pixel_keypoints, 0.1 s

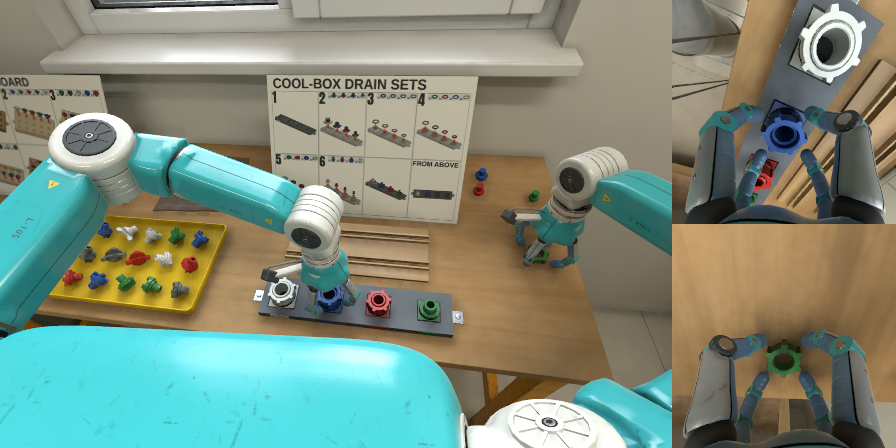R 405 55 705, 8 62 78, 77 -53 35, 54, tips 0 -33 123, 34 0 123, 0 34 123, -34 0 122. L -13 126 648, 8 62 78, -87 -34 36, 62, tips 0 38 123, 37 0 123, 0 -37 123, -37 0 123. Base. Camera 630, -8 -62 -78

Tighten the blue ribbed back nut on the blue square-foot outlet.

R724483504689554505709527502t500500500i500500500m500500500r500500500 L485548505473587505513615503t500500500i501500500m500499500r499500500 B500500500
